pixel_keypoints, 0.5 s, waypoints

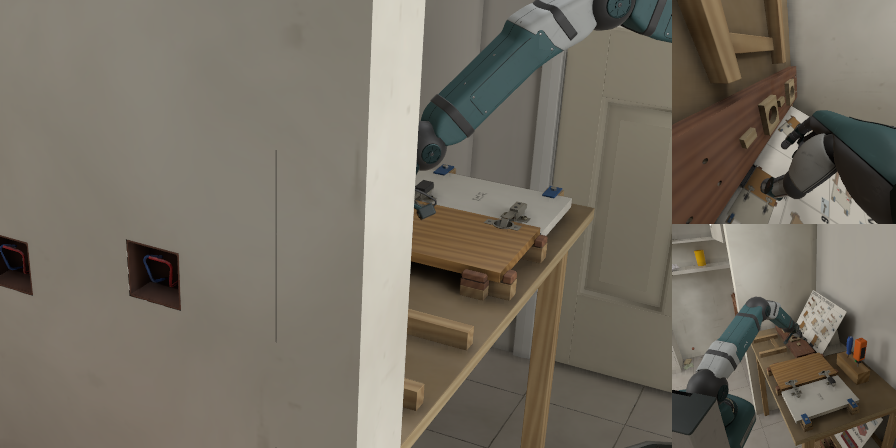R -41 40 1716, -63 51 59, -46 37 -81, 34, tips 15 13 125, 15 81 126, 7 43 74. Base. Camera 825, 2 -91 -41

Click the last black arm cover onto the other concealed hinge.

R519492503480540504462562502t500500500i501500500m500500500 B500500500
